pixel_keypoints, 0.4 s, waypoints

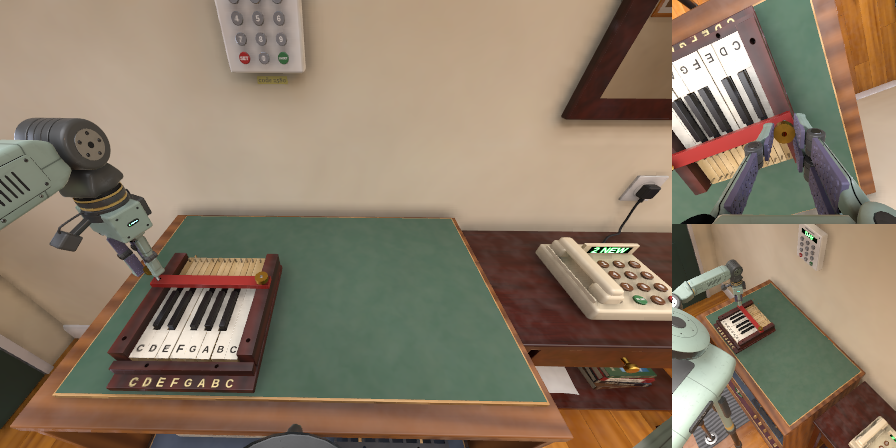R -368 81 511, 0 77 63, -92 -24 30, 24. Base. Camera 517, 0 -77 -64

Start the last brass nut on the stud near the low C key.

R283495509318566516312562502 B500500500
